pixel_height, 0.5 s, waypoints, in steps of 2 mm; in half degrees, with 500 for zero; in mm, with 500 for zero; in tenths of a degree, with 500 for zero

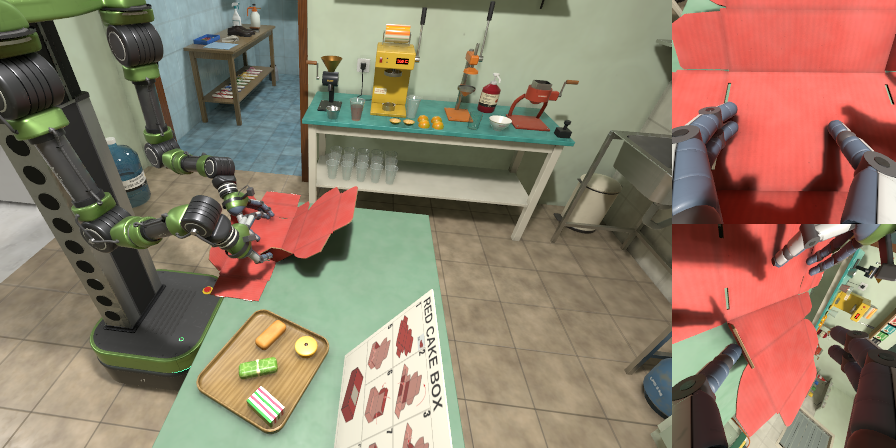R -181 649 772, 40 49 77, -25 -76 61, 98, tips 0 -57 146, 12 58 147, -12 57 147. L -219 733 928, 69 72 -9, -19 6 -98, 100, tips 0 59 145, 12 -58 146, -12 -59 146. Base. Camera 1534, 2 61 79, 100 -4 0

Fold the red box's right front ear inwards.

R226252427498590520501t500499500i500500500m500500500 L262227395501500502485t500491501i500501500m500517502 B500500500
